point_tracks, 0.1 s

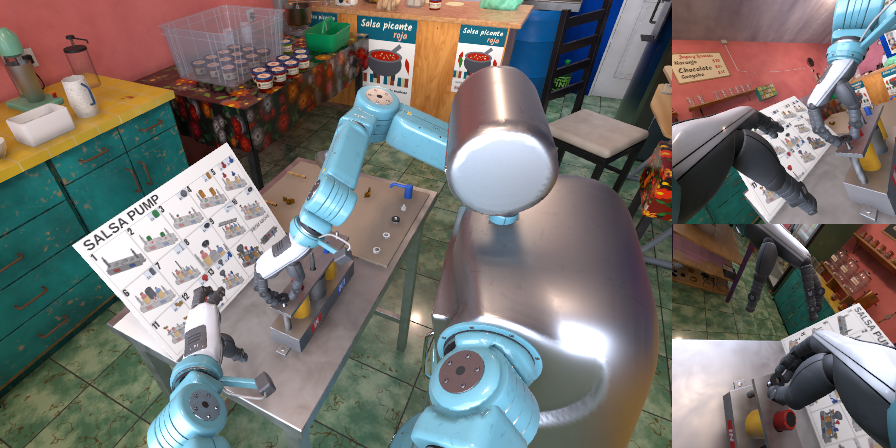R -102 137 763, 3 77 64, -98 16 -15, 18, tips 15 29 124, 21 63 125, 4 61 125. L -180 169 676, 11 19 98, 42 88 -22, 96, tips 15 12 123, 21 -106 124, 4 -106 125. Base. Camera 730, -3 -77 -63
0: (273.6, 248.9, 0.687)
1: (291.5, 293.1, 0.766)
2: (271.7, 296.8, 0.760)
3: (0.015, 0.029, 0.124)
4: (0.021, 0.063, 0.125)
5: (0.004, 0.061, 0.125)
10: (196.5, 328.2, 0.559)
11: (240.9, 355.9, 0.664)
12: (216.0, 291.7, 0.689)
13: (0.015, 0.012, 0.123)
14: (0.021, -0.106, 0.124)
15: (0.004, -0.106, 0.125)
base: (0.000, 0.000, 0.000)

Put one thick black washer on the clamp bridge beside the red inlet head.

0: (273.9, 251.1, 0.690)
1: (287.9, 295.6, 0.768)
2: (275.9, 297.9, 0.764)
3: (0.016, 0.033, 0.123)
4: (0.021, 0.060, 0.124)
5: (0.004, 0.060, 0.125)
